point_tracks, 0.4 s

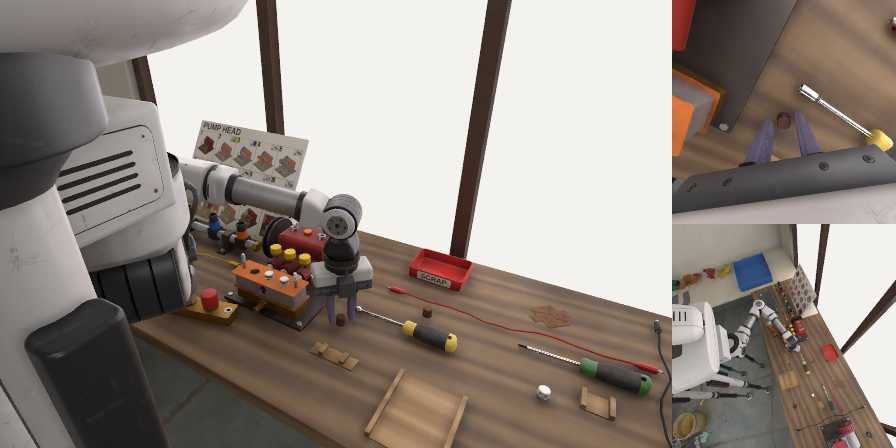R 10 183 810, 0 88 48, 97 -11 21, 30. Base. Camera 567, 0 -88 -47
0: (340.3, 264.4, 0.753)
1: (328.0, 315.6, 0.805)
2: (351.8, 311.6, 0.815)
base: (0.000, 0.000, 0.000)

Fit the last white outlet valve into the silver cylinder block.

0: (353.3, 254.9, 0.730)
1: (339.8, 308.3, 0.782)
2: (364.1, 304.3, 0.792)
